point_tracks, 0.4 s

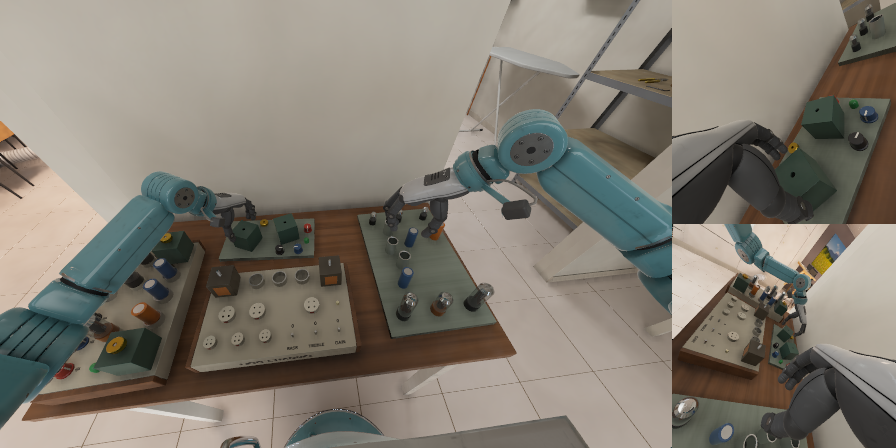R 149 8 457, -1 69 73, -94 -26 24, 46, tips 15 17 124, 21 77 125, 4 77 125. L -262 7 636, 0 69 73, -33 69 -65, 71, tips 15 -4 125, 21 -90 125, 4 -90 125. Base. Head -6 47. Camera 551, 0 -69 -73
0: (427.4, 176.9, 0.370)
1: (426.2, 231.3, 0.449)
2: (393.0, 222.6, 0.465)
3: (0.015, 0.017, 0.124)
4: (0.021, 0.077, 0.125)
5: (0.004, 0.077, 0.125)
10: (226.2, 191.5, 0.549)
11: (230.8, 237.3, 0.606)
12: (250.4, 214.6, 0.666)
13: (0.015, -0.004, 0.125)
14: (0.021, -0.090, 0.125)
15: (0.004, -0.090, 0.125)
base: (0.000, 0.000, 0.000)
head: (-0.108, 0.812)

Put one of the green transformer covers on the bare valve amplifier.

0: (427.4, 176.9, 0.370)
1: (426.3, 231.3, 0.449)
2: (392.9, 222.6, 0.465)
3: (0.015, 0.016, 0.124)
10: (229.0, 198.0, 0.564)
11: (234.7, 240.5, 0.625)
12: (250.9, 220.8, 0.677)
13: (0.015, -0.008, 0.125)
14: (0.021, -0.080, 0.125)
15: (0.004, -0.082, 0.125)
